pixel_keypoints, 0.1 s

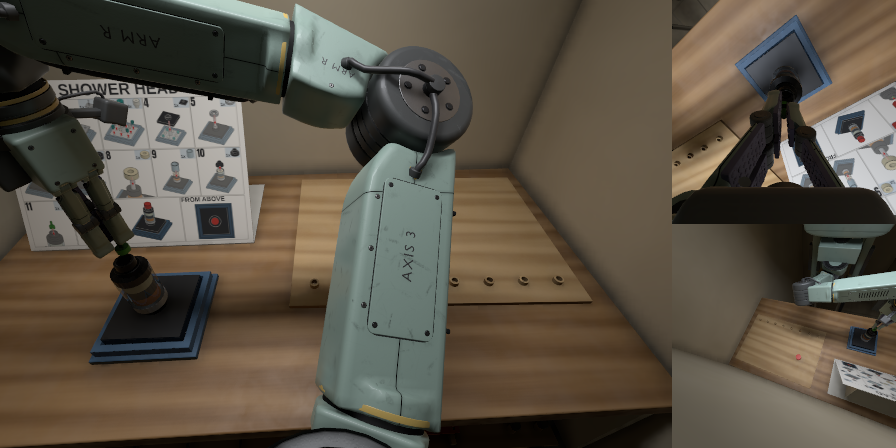R -277 12 387, 0 72 69, -85 -36 38, 5. Base. Head -3 43. Camera 465, 0 -73 -69

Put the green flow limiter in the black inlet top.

R205395510272529510263519505 B500500500
